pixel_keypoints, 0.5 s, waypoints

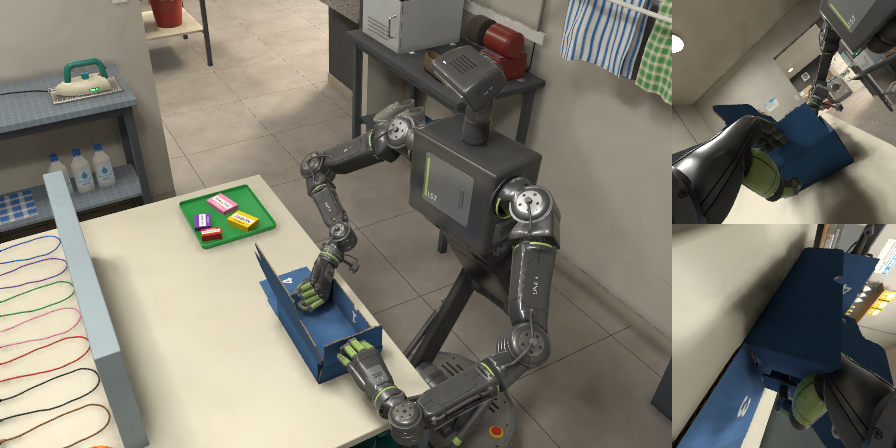R -106 211 1637, -83 55 11, 28 58 -77, 0, tips 15 35 107, 20 49 106, 6 46 62, -10 43 56, -22 42 51. L 54 314 1398, -32 17 93, 32 94 -6, 56, tips 15 -12 124, 21 -84 126, 4 -83 125, -12 -84 122, -27 -82 111. Base. Camera 1180, 0 -80 -60

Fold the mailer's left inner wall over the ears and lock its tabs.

R496585503458617503460624503t501517489i502488492m500500501r500500500l501500500 L528683534515707532504655531t500505500i501497499m500499500r500498500l499494498 B500500500
